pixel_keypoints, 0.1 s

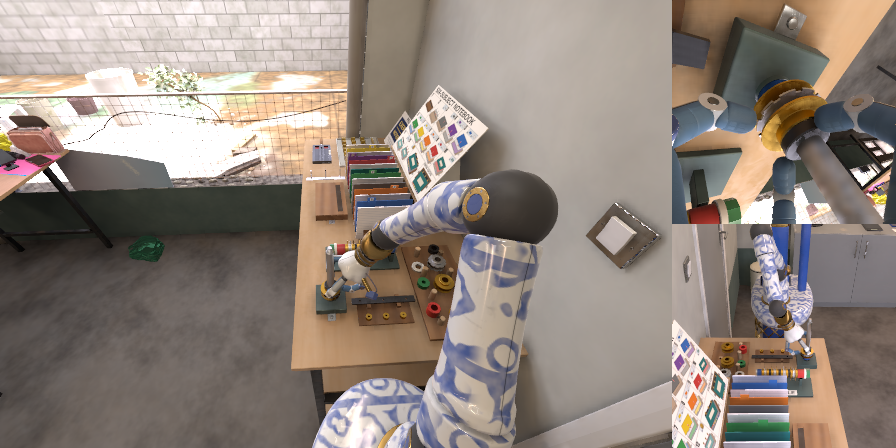R -4 181 785, -50 63 59, -86 -39 -32, 45, tips 0 -30 133, 27 16 133, -26 15 132. Base. Camera 735, 0 -74 -68

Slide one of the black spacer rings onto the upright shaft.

R526557487511595487494586491t500500499i489495496m501500500 B500500500
